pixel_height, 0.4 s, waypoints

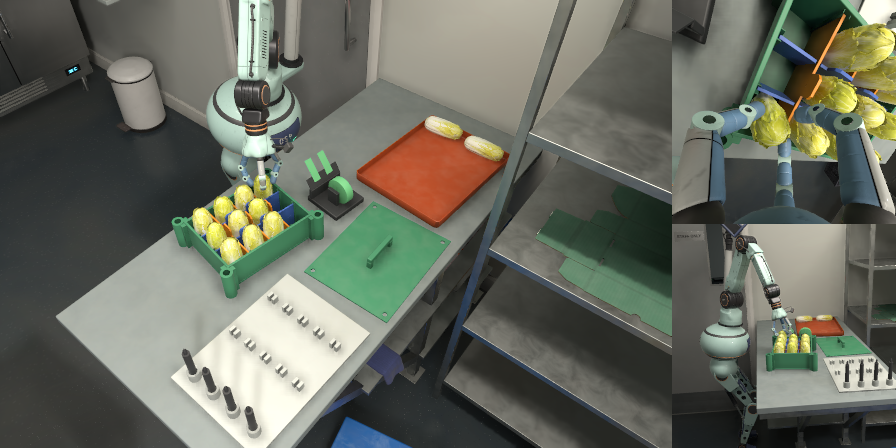R -199 1026 1084, 4 95 -31, -76 -17 -62, 43, tips 0 -33 146, 19 11 143, -29 18 146. Base. Camera 1152, 0 74 67, 100 -1 0

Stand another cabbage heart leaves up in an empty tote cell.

R262183124500500500510t500494500i507504500m495502500 B500500500
